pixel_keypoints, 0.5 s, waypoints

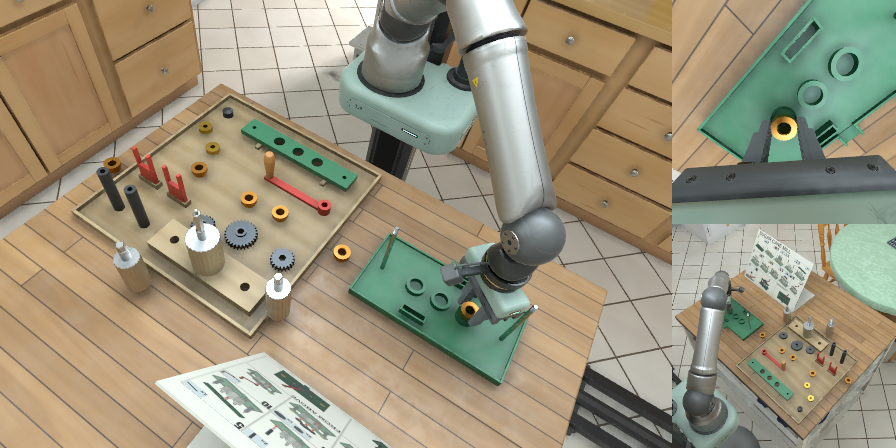R 228 144 756, -11 58 81, -29 -80 53, 30. Base. Camera 718, 10 -58 -81

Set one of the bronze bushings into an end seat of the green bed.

R659578511634636520628621499 B500500500
